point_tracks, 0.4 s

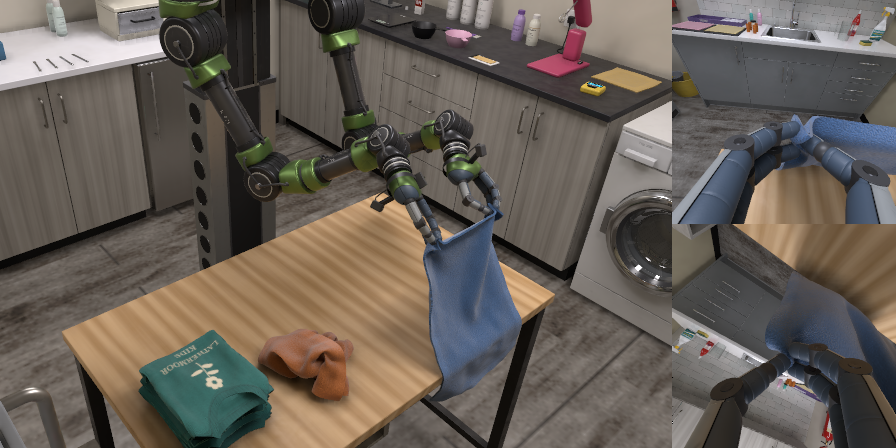R 199 29 1319, 46 89 -7, 30 -7 95, 0, tips 0 -2 144, 12 14 145, -12 10 148. L 362 -38 1444, 57 77 -29, -75 34 -57, 0, tips 0 24 143, 12 8 143, -12 10 140. Base. Camera 1851, 5 -83 -56
0: (403.2, 186.4, 1.328)
1: (429.3, 237.4, 1.310)
2: (430.8, 236.5, 1.329)
3: (0.000, -0.002, 0.144)
4: (0.012, 0.014, 0.145)
5: (-0.012, 0.010, 0.148)
10: (460.4, 167.4, 1.478)
11: (490.5, 207.9, 1.438)
12: (495.8, 205.1, 1.449)
13: (0.000, 0.024, 0.143)
14: (0.012, 0.008, 0.143)
15: (-0.012, 0.010, 0.140)
base: (0.000, 0.000, 0.000)

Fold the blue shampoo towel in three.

0: (377.3, 189.2, 1.395)
1: (400.3, 238.6, 1.381)
2: (401.9, 237.5, 1.400)
3: (0.000, 0.012, 0.137)
4: (0.012, 0.007, 0.142)
5: (-0.012, -0.006, 0.141)
10: (434.6, 169.5, 1.543)
11: (461.0, 210.1, 1.509)
12: (466.3, 207.4, 1.521)
13: (0.000, -0.002, 0.132)
14: (0.012, 0.023, 0.132)
15: (-0.012, 0.023, 0.133)
